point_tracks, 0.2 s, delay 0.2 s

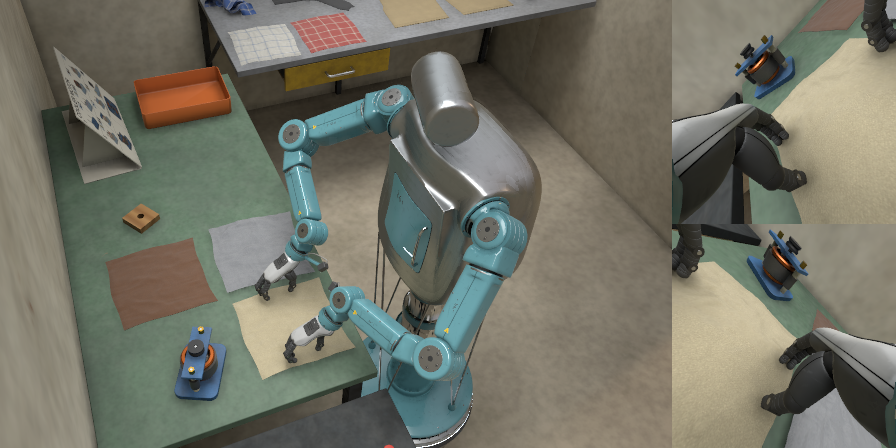R -163 192 1845, -4 68 73, -92 26 -29, 56, tips 15 11 125, 21 82 125, 4 82 125. L -80 336 1716, -3 68 73, 92 -26 29, 55, tips 15 -12 124, 21 -82 125, 4 -82 126. Base. Camera 1512, 3 -68 -73
0: (276.3, 264.0, 1.757)
1: (290.2, 287.0, 1.855)
2: (264.9, 294.7, 1.834)
3: (0.015, 0.011, 0.125)
4: (0.021, 0.082, 0.125)
5: (0.004, 0.082, 0.125)
10: (304.5, 324.5, 1.629)
11: (317.8, 345.9, 1.727)
12: (291.2, 354.9, 1.706)
13: (0.015, -0.012, 0.124)
14: (0.021, -0.082, 0.125)
15: (0.004, -0.082, 0.126)
base: (0.000, 0.000, 0.000)

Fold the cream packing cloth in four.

0: (276.4, 265.0, 1.760)
1: (290.2, 288.0, 1.859)
2: (264.9, 295.7, 1.837)
5: (0.004, 0.083, 0.125)
10: (304.5, 325.6, 1.632)
11: (317.6, 346.9, 1.730)
12: (291.2, 355.9, 1.709)
15: (0.004, -0.082, 0.125)
